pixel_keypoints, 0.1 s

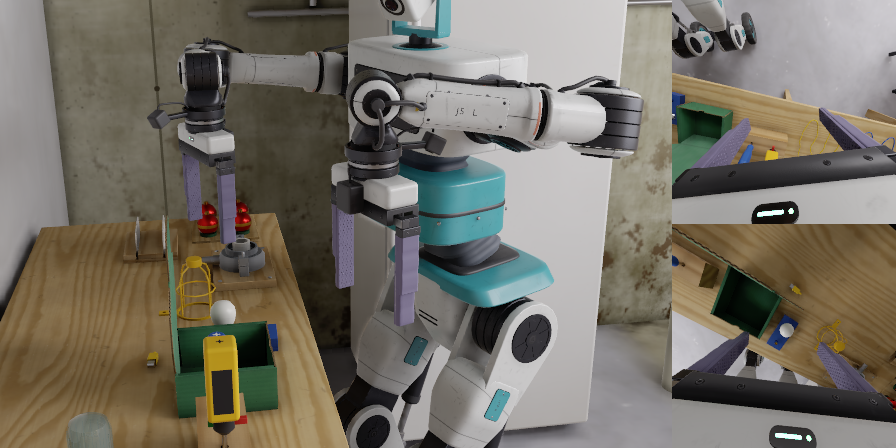R -213 0 1514, 1 94 33, -52 -28 81, 128. L 48 93 1154, 1 94 33, 52 28 -81, 128. Base. Camera 744, -1 -94 -33

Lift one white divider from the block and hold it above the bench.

R369396514383510525362481505 L536474500 B500500500
